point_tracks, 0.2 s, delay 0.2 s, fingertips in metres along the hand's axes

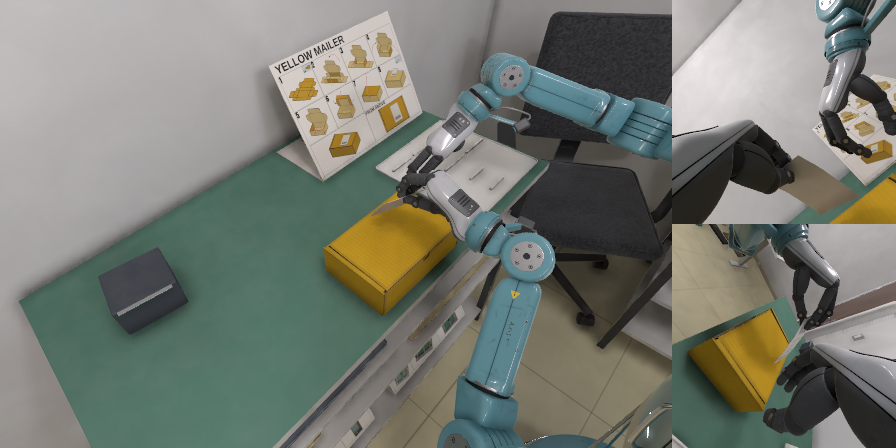R 185 -111 815, -25 47 85, -72 49 -49, 36, tips 15 21 124, 21 72 125, 4 72 125. L 129 -49 698, -54 -1 84, 46 83 31, 0, tips 12 -44 123, 21 -50 125, 6 -55 125. Base. Camera 1471, -6 -68 -73
0: (454.5, 129.8, 0.713)
1: (433.3, 163.4, 0.828)
2: (416.7, 175.0, 0.801)
3 thumb: (0.015, 0.021, 0.124)
4 index: (0.021, 0.072, 0.125)
5 middle: (0.004, 0.072, 0.125)
10: (463.4, 191.4, 0.597)
11: (410.5, 200.1, 0.701)
12: (405.9, 190.4, 0.695)
13 thumb: (0.012, -0.044, 0.123)
14 index: (0.021, -0.050, 0.125)
15 middle: (0.006, -0.055, 0.125)
base: (0.000, 0.000, 0.000)

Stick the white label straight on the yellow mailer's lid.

0: (454.4, 129.8, 0.713)
1: (433.3, 163.4, 0.828)
2: (416.6, 175.0, 0.801)
4 index: (0.021, 0.073, 0.125)
10: (463.9, 187.9, 0.606)
11: (409.0, 199.2, 0.706)
12: (404.0, 189.9, 0.700)
13 thumb: (0.030, -0.074, 0.106)
14 index: (0.019, -0.031, 0.114)
15 middle: (0.005, -0.039, 0.115)
